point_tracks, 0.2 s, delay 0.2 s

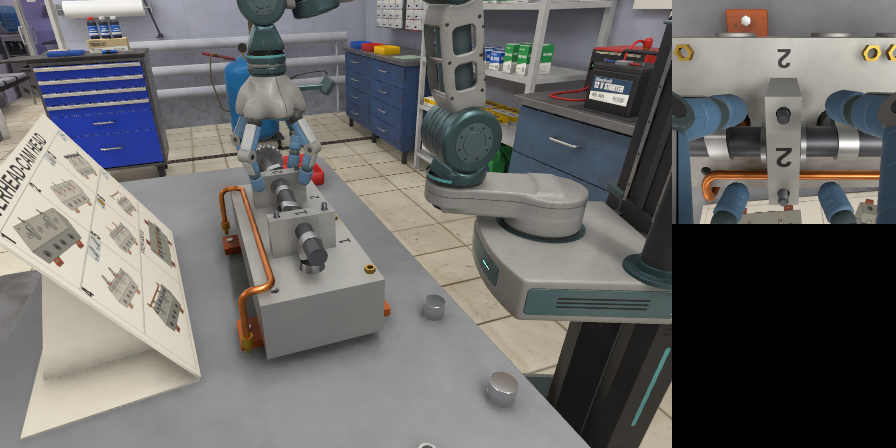R -102 -92 720, 2 88 47, -45 43 -78, 84, tips 0 -49 158, 53 0 158, 0 53 158, -54 0 158. Base. Camera 413, -3 -88 -47
0: (269.2, 98.4, 0.664)
1: (292.1, 160.4, 0.761)
2: (258.1, 180.0, 0.680)
3: (0.000, -0.049, 0.158)
4: (0.053, 0.000, 0.158)
5: (0.000, 0.053, 0.158)
6: (-0.054, 0.000, 0.158)
base: (0.000, 0.000, 0.000)

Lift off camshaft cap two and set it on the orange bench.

0: (269.2, 98.4, 0.664)
1: (289.6, 161.8, 0.754)
2: (261.2, 178.1, 0.686)
3: (0.000, -0.040, 0.158)
4: (0.044, 0.000, 0.158)
5: (0.000, 0.044, 0.158)
6: (-0.045, 0.000, 0.158)
